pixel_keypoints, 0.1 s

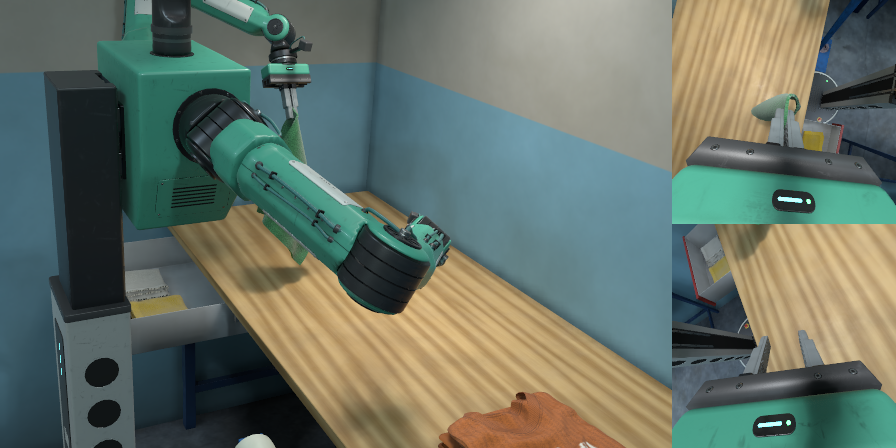R 87 133 1539, -35 49 80, 94 18 30, 42. L -107 -266 1858, 15 99 -7, -86 10 -51, 3. Base. Camera 1696, 6 -93 -37

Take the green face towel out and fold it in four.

R567557500528593500556601500 L459265490464338490470337488 B500500500
